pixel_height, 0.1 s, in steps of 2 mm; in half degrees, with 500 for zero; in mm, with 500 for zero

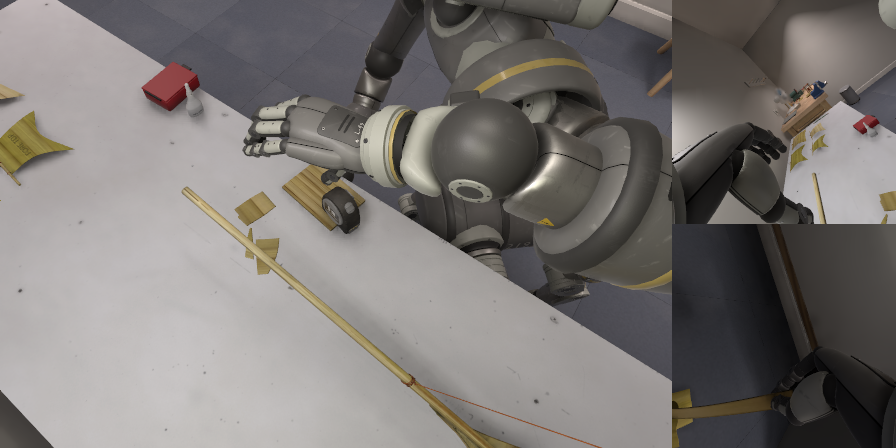R -56 1155 627, -35 93 13, -29 2 -96, 0, tips 13 35 103, 18 44 105, 3 42 105, -10 38 102, -23 40 92. L -35 373 292, -41 89 20, 80 45 -39, 66, tips 12 0 104, 18 -79 105, 4 -78 106, -11 -79 102, -23 -80 90. Camera 1466, 1 87 49, 100 -1 0

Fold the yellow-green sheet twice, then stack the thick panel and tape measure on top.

R312228156497483498500t502529483i498474484m501484489r500500500l500500500 L297153546500500500501i500500500m500500500r500500500l500500500
